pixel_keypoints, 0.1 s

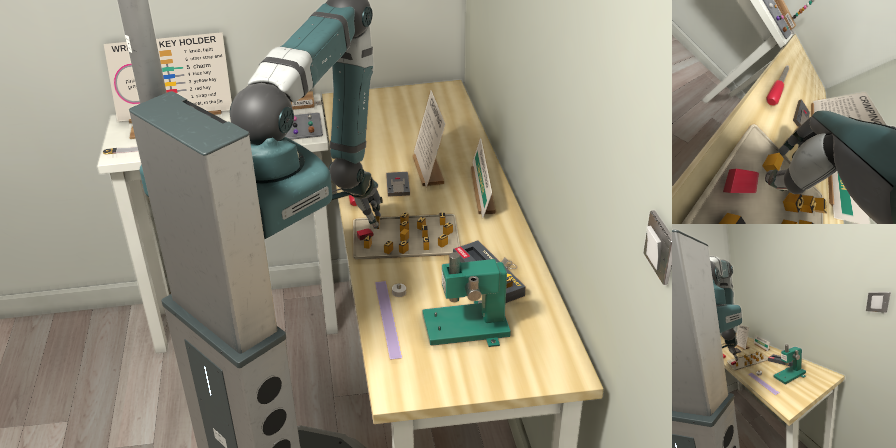R 99 -16 2182, 35 79 50, 16 -58 80, 16, tips 15 25 125, 15 69 126, 7 44 74. Base. Camera 1275, -7 -82 -57

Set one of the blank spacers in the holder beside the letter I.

R523432501538495502540486500t500500500i500500500m500500500 B500500500
